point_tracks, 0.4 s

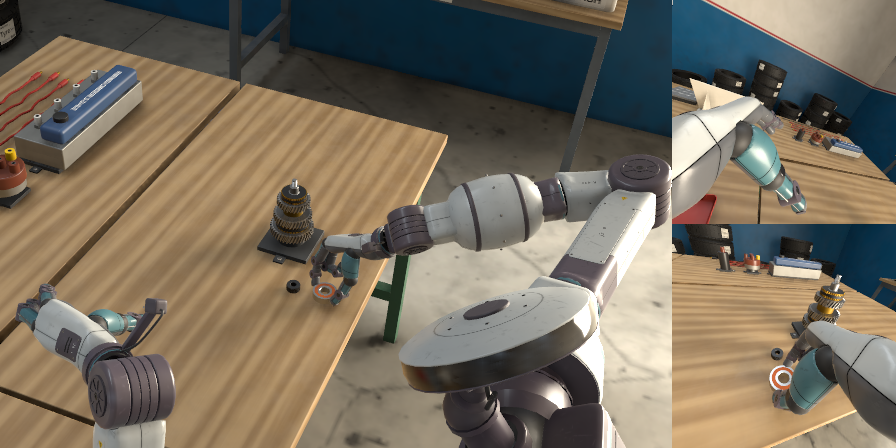R -20 137 1835, -37 84 39, -60 -54 59, 26, tips 21 26 153, 22 92 154, 9 54 85. L -352 123 1244, -1 -12 99, 97 26 4, 119, tips 21 13 152, 30 -130 154, 6 -130 154. Camera 1293, 7 -78 -62
0: (346.6, 240.4, 1.788)
1: (332.2, 293.9, 1.821)
2: (319.1, 281.2, 1.849)
3: (0.021, 0.026, 0.153)
4: (0.022, 0.092, 0.154)
5: (0.009, 0.054, 0.085)
10: (65.4, 328.2, 1.125)
11: (137.5, 320.7, 1.247)
12: (43.2, 296.3, 1.241)
13: (0.021, 0.013, 0.152)
14: (0.030, -0.130, 0.154)
15: (0.006, -0.130, 0.154)

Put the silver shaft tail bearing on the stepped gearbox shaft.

0: (348.1, 202.8, 1.744)
1: (328.9, 255.1, 1.785)
2: (321.3, 246.1, 1.805)
3: (0.023, 0.052, 0.147)
4: (0.025, 0.068, 0.149)
5: (0.009, 0.054, 0.080)
10: (65.4, 328.6, 1.124)
11: (137.5, 321.1, 1.246)
12: (43.2, 296.6, 1.240)
